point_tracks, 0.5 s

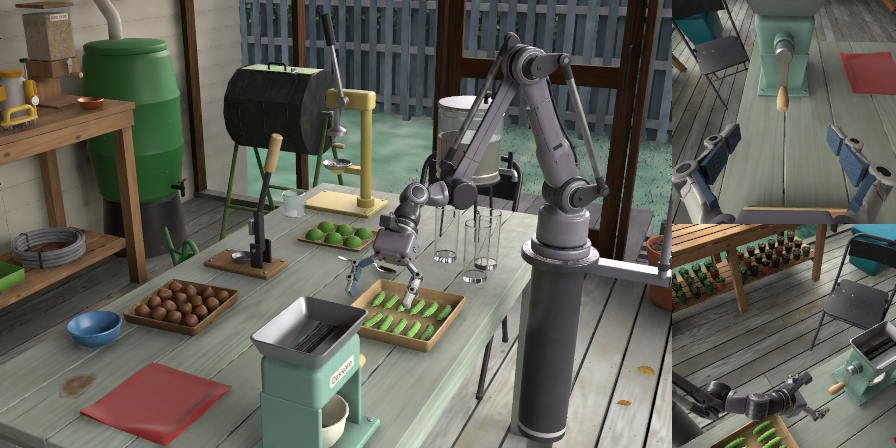R 77 146 1431, -34 85 -41, -89 -15 43, 106. Camera 1559, -1 -94 -35
0: (394.9, 245.5, 1.480)
1: (405.9, 306.1, 1.403)
2: (345.9, 293.0, 1.458)

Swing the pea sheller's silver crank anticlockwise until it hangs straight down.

0: (396.2, 241.7, 1.482)
1: (407.2, 301.9, 1.406)
2: (347.2, 289.1, 1.460)
